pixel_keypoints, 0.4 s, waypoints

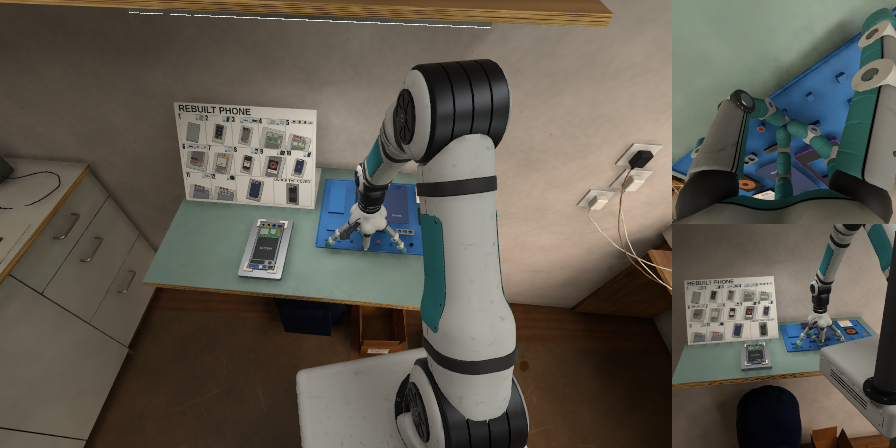R 86 44 966, 0 61 80, 9 -79 60, 8, tips 0 -11 133, 106 -35 135, 7 9 133, -7 10 133, -106 -34 135. Base. Camera 817, 0 -61 -80

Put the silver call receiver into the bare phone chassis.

R475459494477504497478496492t500501499i500500500m499498499r501499499l500500500 B500500500
